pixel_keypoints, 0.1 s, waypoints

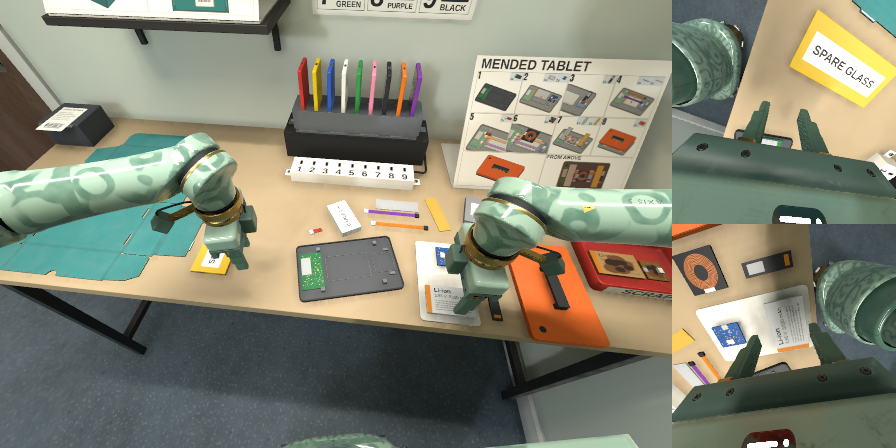R 219 115 520, 0 62 79, -10 78 -61, 67. L -177 55 550, 1 61 79, -14 -78 61, 40. Base. Head -4 52. Camera 535, 0 -62 -78

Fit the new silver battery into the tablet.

R645544507615565506623632506 L386480500408522500406562500 B500501500 E505500
